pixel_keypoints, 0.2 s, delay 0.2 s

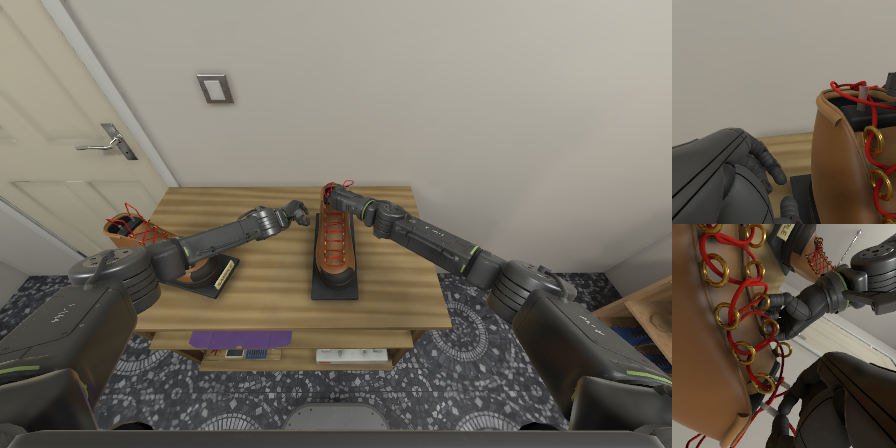R 12 -95 734, -11 -60 79, -99 8 -8, 0, tips 15 31 90, 16 45 92, 6 38 54, -9 35 48, -18 34 44. L -87 -21 793, 58 35 73, 23 79 -56, 6, tips 14 -26 90, 15 -53 92, 5 -37 62, -8 -34 56, -18 -33 50. Base. Head 0 50. Camera 718, 0 -64 -77

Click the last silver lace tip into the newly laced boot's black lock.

R509485502507450502498452502t503518487i504483486m500499500r500500500l500500500 L444465500473496497471482504t500500500i500500500m500500500r500500500l500500500 B500500500 E500500
